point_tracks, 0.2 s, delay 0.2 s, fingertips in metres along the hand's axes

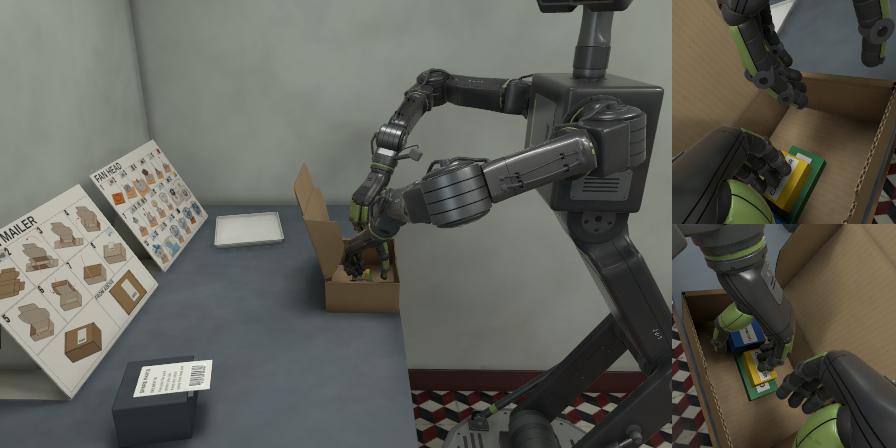R 106 9 1301, 22 90 36, -80 38 -47, 50, tips 15 15 124, 21 80 126, 4 79 126, -12 80 122, -27 82 109. L 85 111 1236, 17 87 45, 77 17 -62, 48, tips 15 -14 124, 21 -79 125, 4 -75 124, -12 -76 121, -27 -81 109. Base. Camera 605, -2 -93 -36
0: (368.0, 181.5, 1.258)
1: (388.2, 221.2, 1.317)
2: (366.9, 232.0, 1.285)
3 thumb: (0.015, 0.015, 0.124)
4 index: (0.021, 0.080, 0.126)
5 middle: (0.004, 0.079, 0.126)
6 ring: (-0.012, 0.080, 0.122)
7 little: (-0.027, 0.082, 0.109)
10: (363.6, 225.7, 1.182)
11: (382.8, 273.2, 1.216)
12: (359.6, 266.7, 1.257)
13 thumb: (0.015, -0.014, 0.124)
14 index: (0.021, -0.079, 0.125)
15 middle: (0.004, -0.075, 0.124)
16 ring: (-0.012, -0.076, 0.121)
17 little: (-0.027, -0.081, 0.109)
base: (0.000, 0.000, 0.000)

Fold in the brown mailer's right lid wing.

0: (363.5, 175.5, 1.300)
1: (391.9, 214.0, 1.354)
2: (354.5, 228.3, 1.307)
3 thumb: (0.015, -0.010, 0.124)
4 index: (0.021, 0.105, 0.125)
5 middle: (0.004, 0.105, 0.126)
6 ring: (-0.012, 0.107, 0.122)
7 little: (-0.027, 0.104, 0.103)
10: (362.8, 234.6, 1.186)
11: (386.5, 281.4, 1.214)
12: (359.6, 275.2, 1.263)
13 thumb: (0.015, -0.015, 0.124)
14 index: (0.021, -0.079, 0.126)
15 middle: (0.003, -0.097, 0.128)
16 ring: (-0.014, -0.093, 0.123)
